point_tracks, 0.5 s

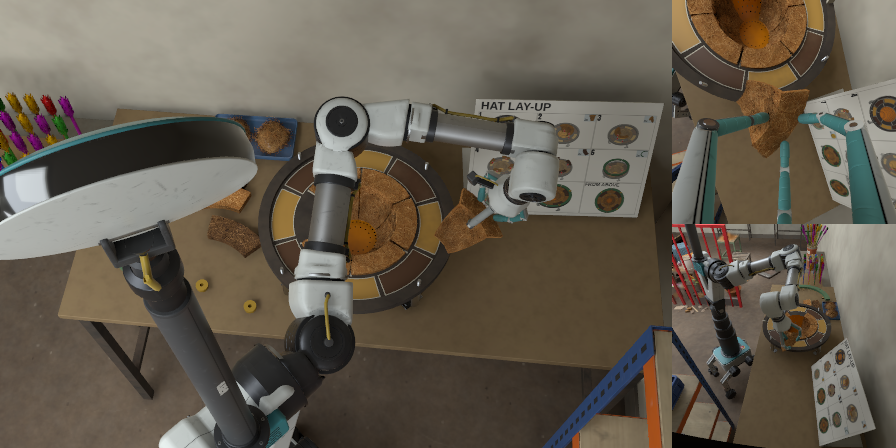R 315 -25 1720, -14 20 97, 77 -59 23, 49, tips 0 -33 199, 26 17 199, -25 16 199. Base. Camera 1748, -2 -47 -88
0: (501.7, 198.9, 1.603)
1: (470.7, 221.1, 1.712)
2: (494.4, 202.0, 1.728)
3: (0.000, -0.033, 0.199)
4: (0.026, 0.017, 0.199)
5: (-0.025, 0.016, 0.199)
base: (0.000, 0.000, 0.000)

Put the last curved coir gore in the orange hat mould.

0: (442.3, 182.0, 1.613)
1: (422.2, 212.0, 1.717)
2: (423.4, 188.3, 1.733)
3: (0.000, -0.027, 0.199)
4: (0.022, 0.013, 0.198)
5: (-0.022, 0.012, 0.198)
